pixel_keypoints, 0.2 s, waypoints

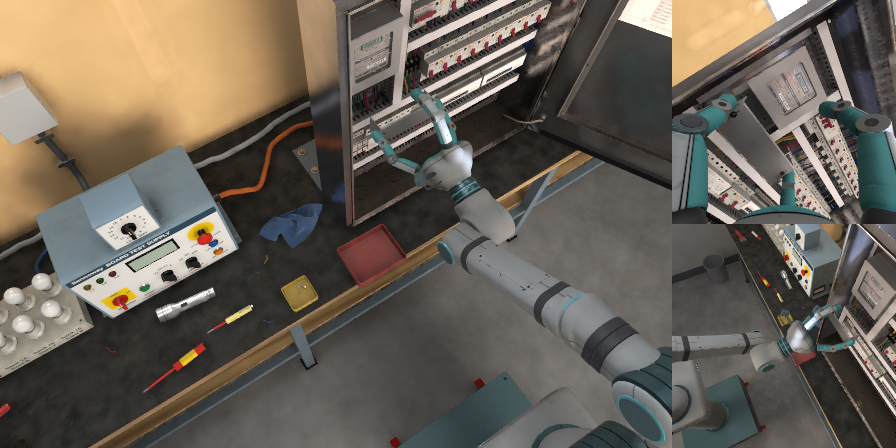R 158 -230 1021, -52 -83 19, 78 -55 -29, 142, tips 0 -84 184, 56 32 182, -77 54 182. Camera 2040, -4 -47 -88

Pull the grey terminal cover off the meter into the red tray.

R600455528543427544594361554t500519501i500500500m518479504
